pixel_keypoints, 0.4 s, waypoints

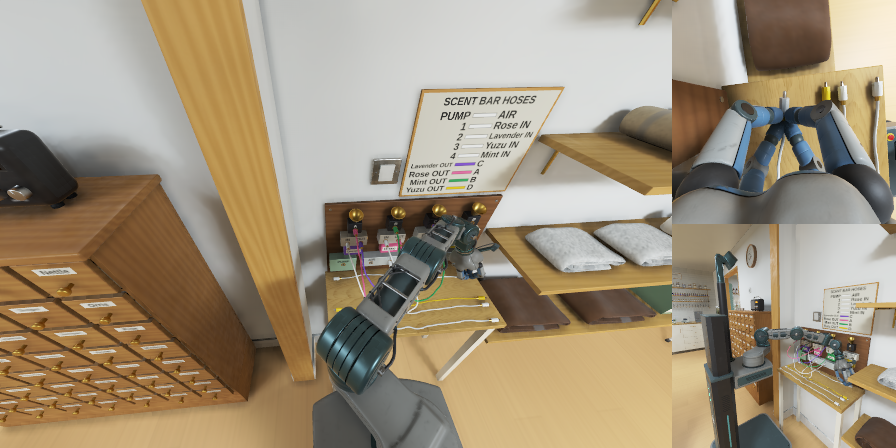R 525 200 912, 41 68 61, -67 68 -31, 5, tips 0 -15 156, 15 0 156, 0 9 158, -10 0 158. Base. Camera 812, 0 -75 -66

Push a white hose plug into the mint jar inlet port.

R630541437637562439636567443t500528481i460500467m500456459r545500460 B500500500
